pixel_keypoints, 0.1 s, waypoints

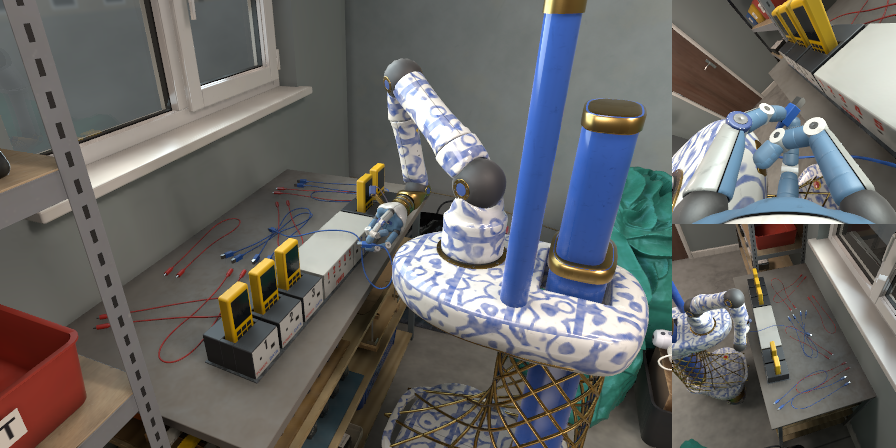R 86 45 1202, -59 57 -57, -12 64 76, 12, tips 0 -6 144, -18 -10 95, -4 16 146. Base. Camera 1501, -4 -88 -47

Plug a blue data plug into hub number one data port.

R565505534538533544537542538t500514491i500500500m509475489 B500500500
